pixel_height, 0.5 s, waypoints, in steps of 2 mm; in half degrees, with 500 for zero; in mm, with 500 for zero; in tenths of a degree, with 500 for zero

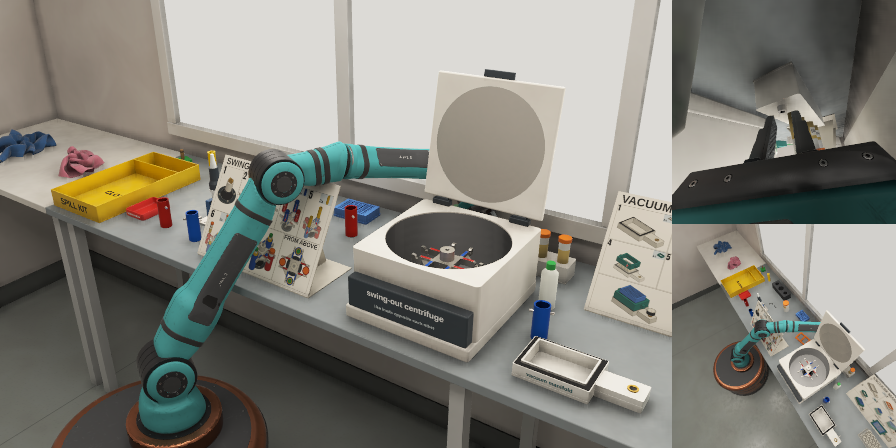R 416 879 1711, 41 72 -57, 81 0 58, 22. Base. Camera 1773, -1 44 90, 100 3 0

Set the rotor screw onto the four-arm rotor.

R495236442500500500500 B500500500
